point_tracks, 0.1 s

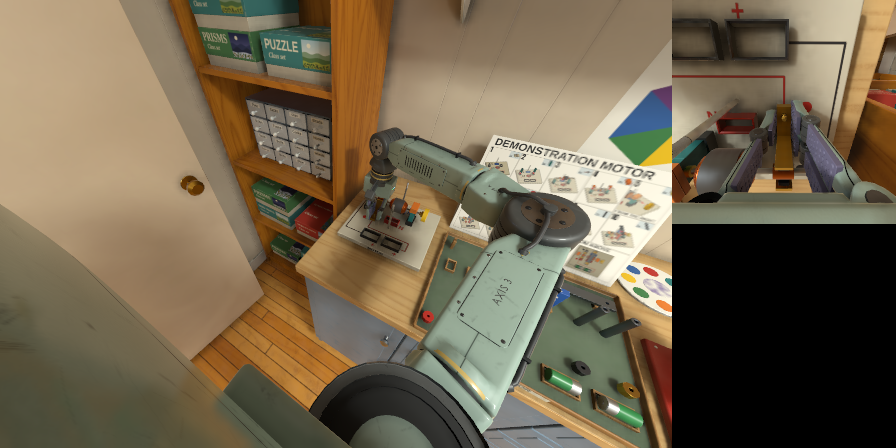R 130 -36 751, 0 69 72, -85 -38 36, 17. Base. Camera 559, 0 -69 -72
0: (379.0, 183.0, 0.664)
1: (379.0, 214.4, 0.744)
2: (368.8, 210.4, 0.758)
base: (0.000, 0.000, 0.000)

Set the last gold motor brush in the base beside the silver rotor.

0: (379.0, 183.0, 0.664)
1: (381.1, 215.2, 0.742)
2: (366.8, 209.6, 0.760)
